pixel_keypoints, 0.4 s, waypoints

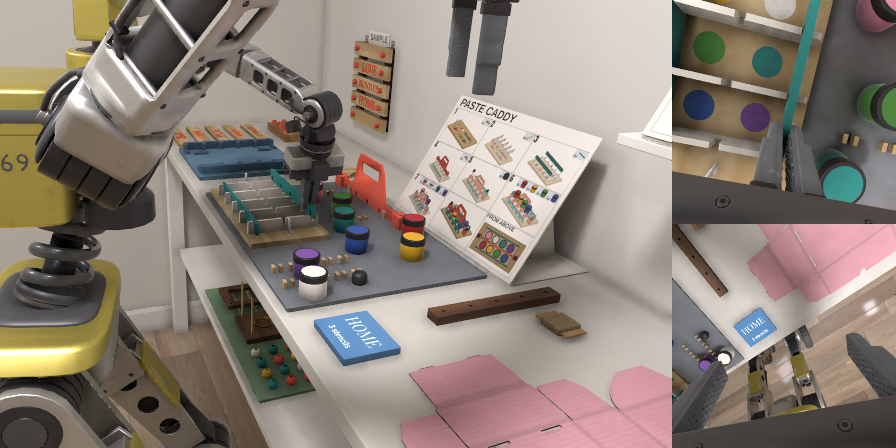R 141 -159 634, -6 93 37, 4 38 -93, 110. L -59 -47 1242, -16 80 58, 91 -11 40, 5. Base. Camera 487, 6 -93 -37

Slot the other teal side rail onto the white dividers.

L479402505474475504466477506 B500500500
